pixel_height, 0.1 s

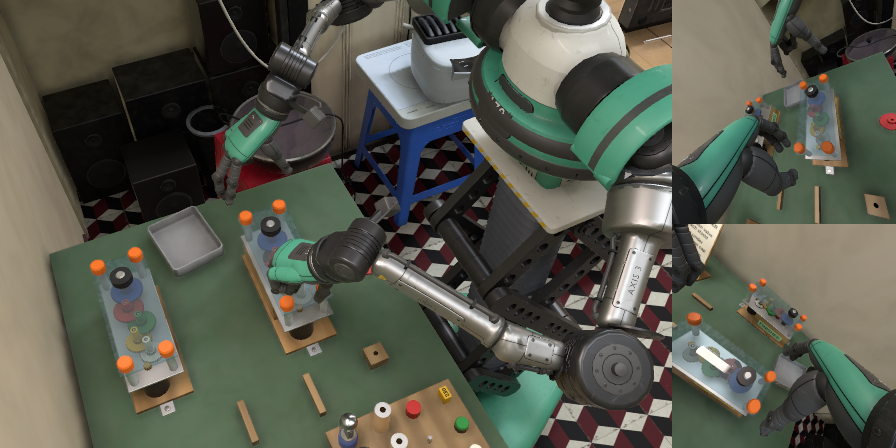R -140 868 806, 6 100 -2, -86 5 -50, 96, tips 15 -12 123, 24 105 124, 6 106 125, -10 40 67, -21 39 60. L -49 865 582, 1 100 1, 81 0 -58, 34, tips 15 -22 124, 24 -71 125, 6 -71 125, -10 -41 66, -21 -39 60. Base. Camera 1085, 0 77 63, 100 0 0

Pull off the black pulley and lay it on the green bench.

R263196214500493507500t500500500i500500500m499500500r500500500l500500500 L305287220500500500501t500500500i500500500m501500500r500500500l500500499 B500500500
